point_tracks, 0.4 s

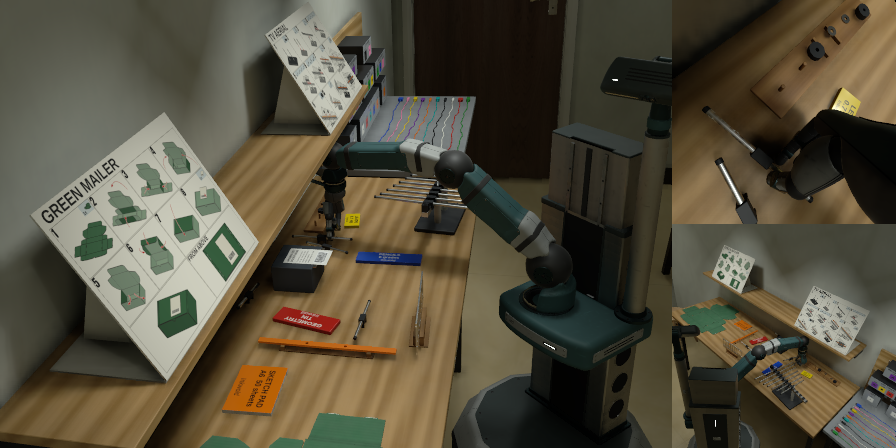R -16 33 2157, -8 98 -16, 22 17 96, 3, tips 15 34 124, 16 60 125, 6 43 74. Base. Camera 1025, -7 -89 -45
0: (332.9, 193.7, 2.176)
1: (328.6, 233.7, 2.146)
2: (330.4, 235.0, 2.168)
3: (0.015, 0.034, 0.124)
4: (0.016, 0.060, 0.125)
5: (0.006, 0.043, 0.074)
base: (0.000, 0.000, 0.000)

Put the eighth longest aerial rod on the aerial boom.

0: (333.0, 193.6, 2.176)
1: (328.8, 233.7, 2.147)
2: (330.3, 234.8, 2.166)
3: (0.015, 0.038, 0.124)
4: (0.016, 0.053, 0.126)
